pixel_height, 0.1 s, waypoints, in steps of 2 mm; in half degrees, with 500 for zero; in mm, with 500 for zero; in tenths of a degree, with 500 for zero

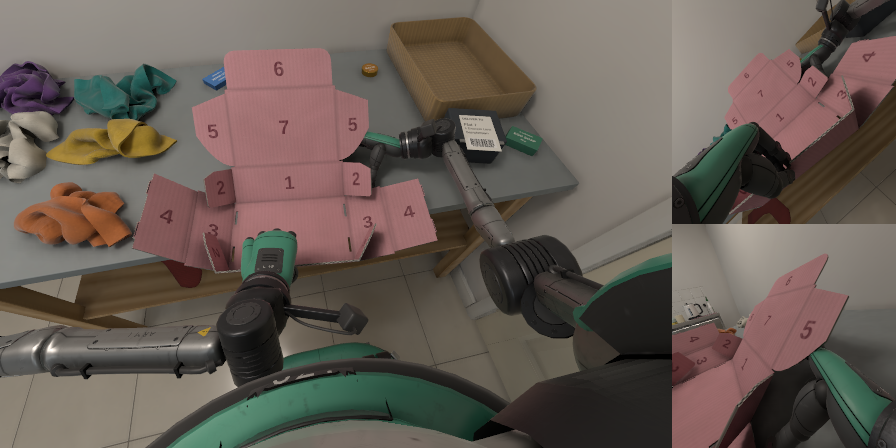R 31 483 426, -67 56 -48, -68 -21 71, 96, tips 15 -36 106, 21 130 107, 5 131 108, -13 131 104, -31 125 83. L -75 445 180, -8 97 24, 2 24 -97, 0, tips 15 -35 124, 21 -48 125, 4 -48 122, -12 -46 120, -28 -49 109. Base. Camera 1286, 2 86 50, 100 -2 0

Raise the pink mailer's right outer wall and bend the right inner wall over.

R348186403483511515500t500500501i500500500r500501500l500500500 L285262420499500501500t502476490i498517492m500503498r500501500l500499500 B500500500
